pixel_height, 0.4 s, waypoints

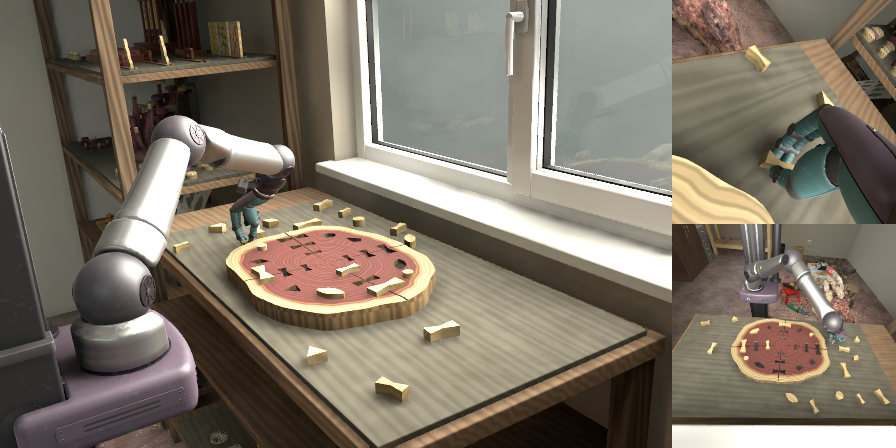R -258 549 1577, 0 100 0, -82 0 57, 4, tips 15 36 124, 23 54 125, 7 54 125, -10 40 61, -21 40 55. Base. Camera 582, -2 31 95, 100 6 0

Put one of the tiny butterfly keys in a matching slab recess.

R246227065501501500496t503520493i498489496m499490495r500501496l500501497 B500500500
